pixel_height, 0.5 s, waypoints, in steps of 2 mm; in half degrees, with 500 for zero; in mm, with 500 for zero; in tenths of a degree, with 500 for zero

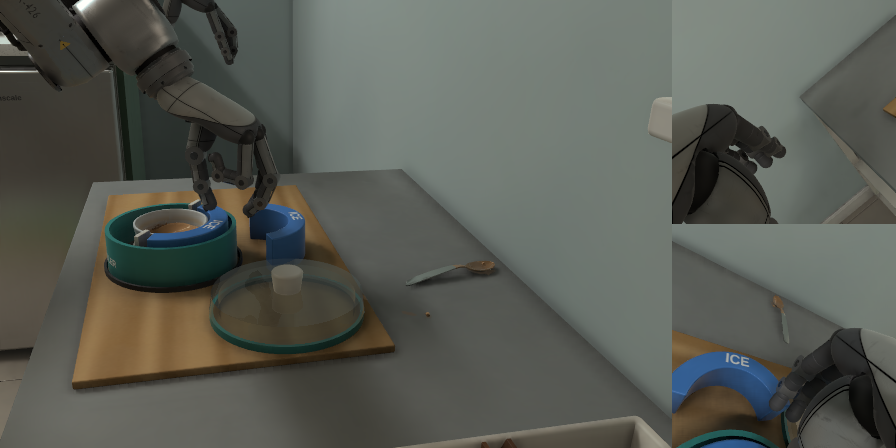R -118 265 759, 0 100 -1, 99 0 -16, 34, tips 14 25 134, 26 75 136, 6 76 136, -11 43 71. L -249 162 1234, 0 100 0, -99 0 -11, 104, tips 9 10 133, 25 -112 135, 6 -113 135, -11 -113 131. Base. Camera 1118, 1 36 93, 100 -2 0

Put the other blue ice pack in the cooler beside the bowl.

R294189425501446500499t500500500i500500500m500500500r500500500 L193055478500500500500 B500500500
